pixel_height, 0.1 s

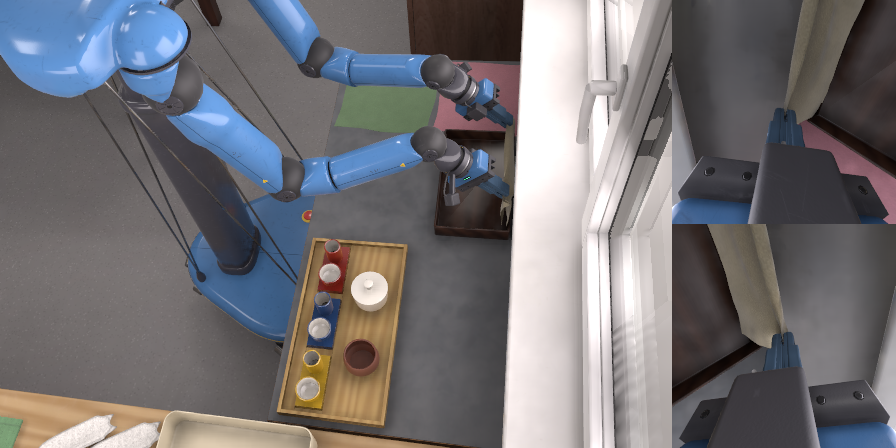R 178 1343 892, 70 71 -11, 70 -71 -12, 2. L 211 1343 1089, 70 71 -12, -70 71 11, 2. Base. Camera 1479, -12 84 52, 99 14 0

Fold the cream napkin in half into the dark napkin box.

R501189136500500500501 L505119136500500500501 B500500500
